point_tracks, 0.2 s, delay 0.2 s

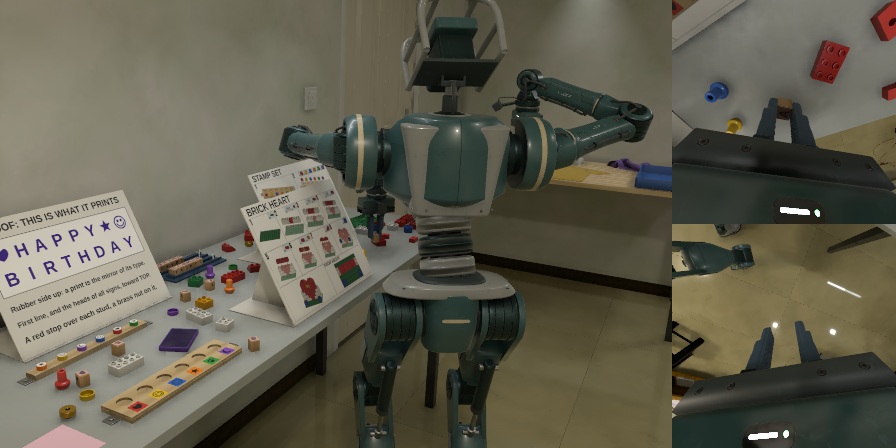R 545 -208 1875, -3 96 28, -9 -28 96, 31. L 124 32 2039, -3 96 27, 92 -8 39, 19. Base. Camera 633, 2 -96 -27
0: (525.5, 110.6, 1.841)
1: (524.2, 153.4, 1.850)
2: (517.8, 150.4, 1.899)
10: (375.4, 196.4, 2.007)
11: (379.2, 232.6, 2.047)
12: (368.3, 233.7, 2.032)
base: (0.000, 0.000, 0.000)

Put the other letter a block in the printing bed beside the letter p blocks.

0: (525.4, 110.5, 1.841)
1: (524.1, 153.4, 1.850)
2: (517.7, 150.4, 1.899)
10: (350.8, 181.0, 1.956)
11: (355.5, 218.4, 1.993)
12: (346.6, 219.4, 1.982)
